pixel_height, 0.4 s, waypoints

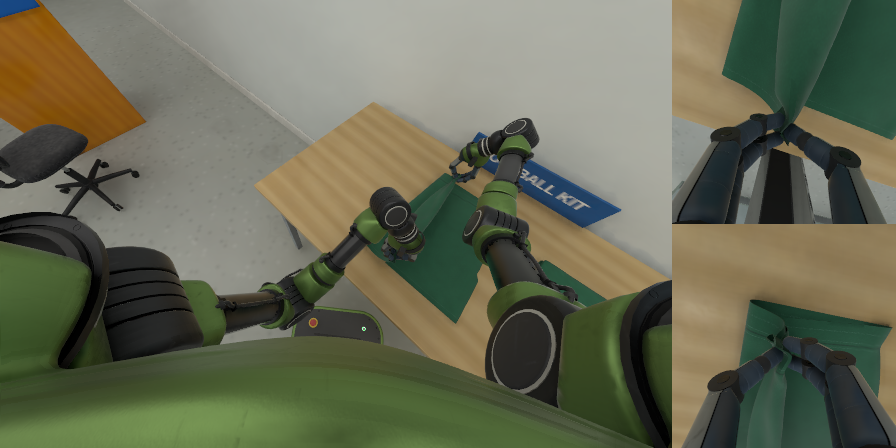R 472 691 555, 0 100 0, 88 0 -47, 0, tips 0 -9 145, 12 7 146, -12 8 146. L 179 650 222, 0 100 0, 88 0 -47, 0, tips 0 7 143, 12 -7 145, -12 -6 145. Base. Camera 773, 0 89 45, 100 0 0

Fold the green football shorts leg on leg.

R457175083t500530480i500476487m500476487 L394254123t500474483i500522489m500521488 B444404552
